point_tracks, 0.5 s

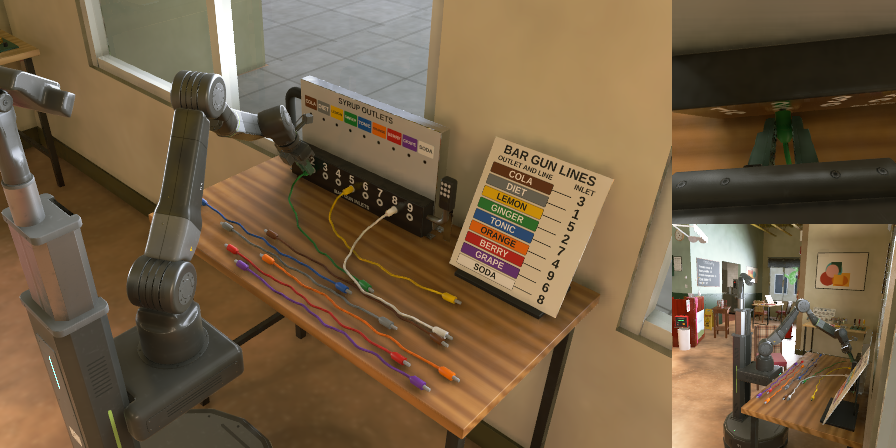R -87 -165 2040, 35 53 77, 71 39 -59, 16. Base. Camera 1061, 0 -83 -56
0: (289.8, 143.4, 1.947)
1: (301.9, 166.0, 2.051)
2: (310.2, 170.1, 2.029)
base: (0.000, 0.000, 0.000)

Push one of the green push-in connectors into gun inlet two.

0: (290.0, 143.8, 1.948)
1: (304.2, 166.8, 2.048)
2: (308.8, 169.1, 2.036)
base: (0.000, 0.000, -0.001)
